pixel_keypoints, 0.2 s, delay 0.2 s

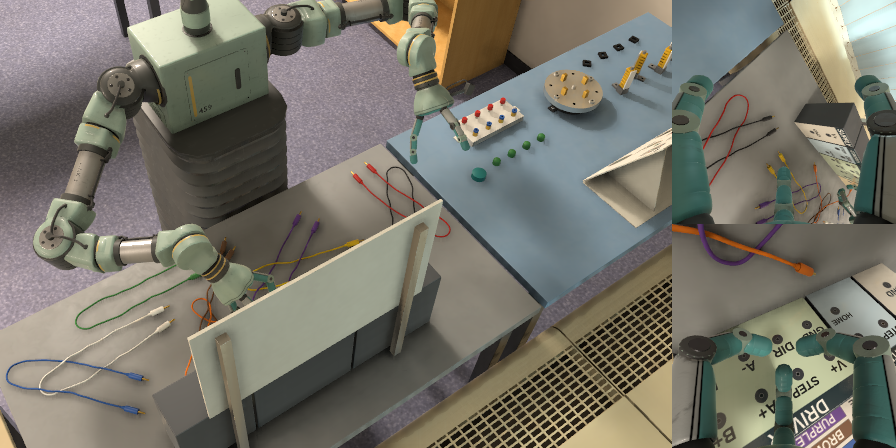R -149 195 1564, 64 63 45, 76 -42 -49, 27, tips 0 -21 133, 18 11 132, -19 11 133. L 263 -180 1689, 32 94 15, 35 2 -94, 142, tips 0 82 147, 71 -41 147, -71 -41 147. Base. Camera 2317, 3 -61 -79

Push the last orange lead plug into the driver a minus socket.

R414565499444607509455608505t500501499i499500500m501500500 L594313500 B500500500
